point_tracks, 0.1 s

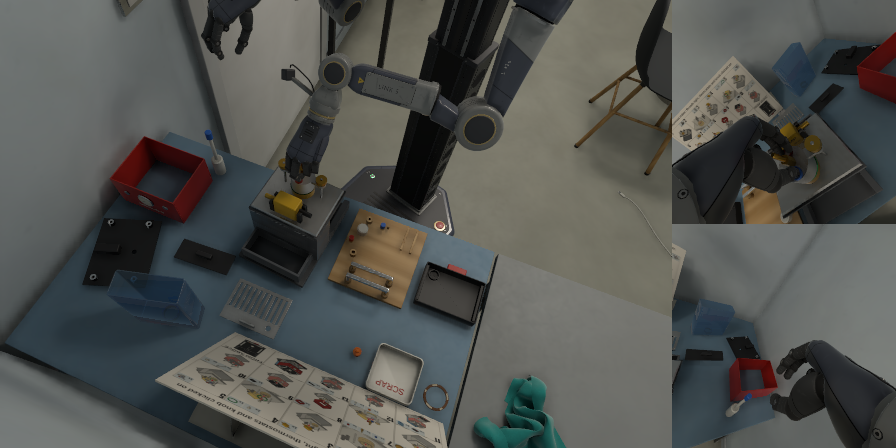R -229 -373 944, -25 58 77, -80 32 -50, 29, tips 15 24 124, 24 69 126, 7 69 125, -10 40 66, -21 39 60. L -78 -131 1020, -4 47 88, 51 -75 42, 20, tips 15 -30 125, 23 -64 126, 6 -65 126, -10 -41 66, -21 -39 60. Base. Camera 1068, 4 -48 -88
0: (231.6, -6.4, 0.851)
1: (238.3, 47.3, 0.956)
2: (217.0, 50.2, 0.932)
3: (0.015, 0.024, 0.124)
4: (0.024, 0.069, 0.126)
5: (0.007, 0.069, 0.125)
6: (-0.010, 0.040, 0.066)
7: (-0.021, 0.039, 0.060)
10: (299.6, 132.8, 0.914)
11: (305.8, 160.6, 1.028)
12: (296.5, 172.5, 1.012)
13: (0.015, -0.030, 0.125)
14: (0.023, -0.064, 0.126)
15: (0.006, -0.065, 0.126)
16: (-0.010, -0.041, 0.066)
17: (-0.021, -0.039, 0.060)
base: (0.000, 0.000, 0.000)

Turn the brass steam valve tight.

0: (231.5, -6.3, 0.851)
1: (238.2, 47.5, 0.957)
2: (216.9, 50.4, 0.932)
3: (0.015, 0.025, 0.124)
4: (0.024, 0.070, 0.125)
5: (0.007, 0.069, 0.126)
6: (-0.010, 0.041, 0.066)
10: (299.3, 132.2, 0.915)
11: (303.1, 159.8, 1.029)
12: (298.9, 173.3, 1.010)
15: (0.006, -0.064, 0.126)
16: (-0.010, -0.041, 0.065)
